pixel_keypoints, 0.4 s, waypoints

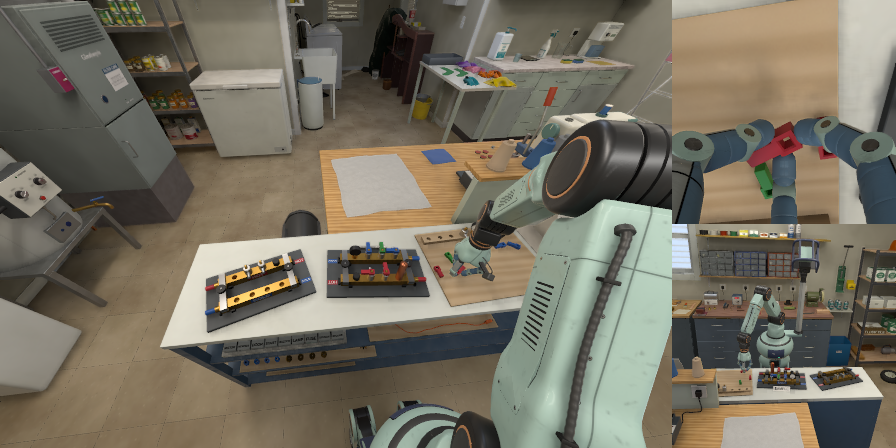R 409 155 747, 1 68 73, -88 -35 33, 18, tips 0 -17 146, 15 8 147, -14 8 147. Base. Head -6 47. Camera 715, 0 -68 -73

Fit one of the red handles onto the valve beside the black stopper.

R637505399623546415615541409t500505498i494497497m506496497 B500500500 E499500
